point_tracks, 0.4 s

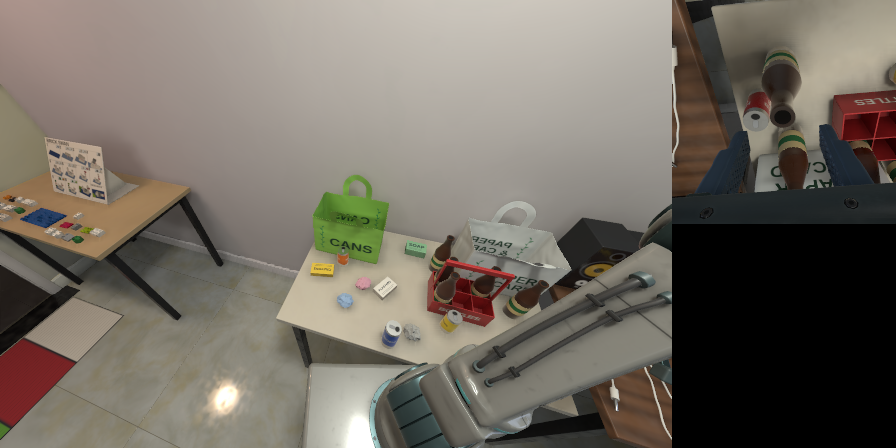R 594 267 542, 6 57 82, -95 -21 21, 59. Base. Head 1 44. Camera 1528, 0 -72 -69
0: (636.6, 325.2, 0.443)
1: (604.4, 340.4, 0.533)
2: (565.1, 330.0, 0.550)
base: (0.000, 0.000, 0.000)
head: (0.016, 0.767)

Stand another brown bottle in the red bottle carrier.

0: (626.9, 326.7, 0.459)
1: (597.4, 341.3, 0.549)
2: (559.3, 331.1, 0.566)
